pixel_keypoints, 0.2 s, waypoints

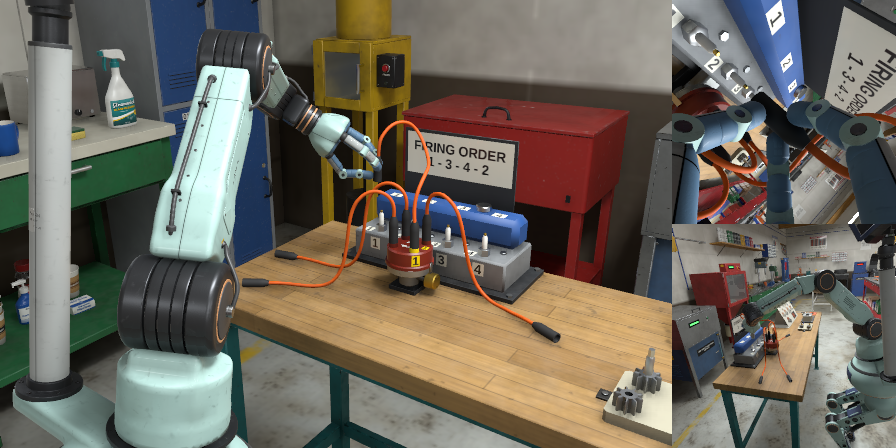R 80 -124 1357, 83 54 16, 56 -76 -33, 19, tips 0 -24 146, 15 3 147, -14 2 146. Base. Camera 1392, -2 -93 -36

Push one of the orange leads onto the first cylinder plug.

R493388515537442510543429513t500500501i482497491m517498492 B500500500
